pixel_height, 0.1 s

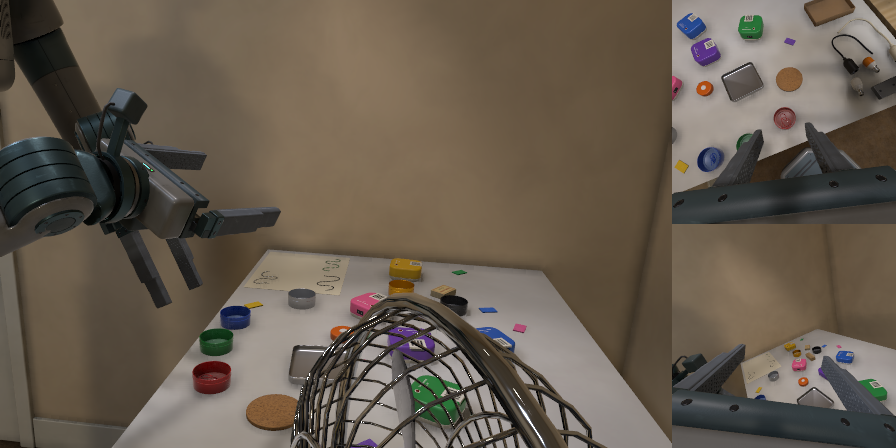R -129 141 693, 47 15 87, 77 40 -49, 128. L -231 326 795, 44 88 -16, -35 1 -94, 70. Base. Camera 478, 1 26 97, 100 -4 0

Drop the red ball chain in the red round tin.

R230187336 L174282160500500500500 B500500500
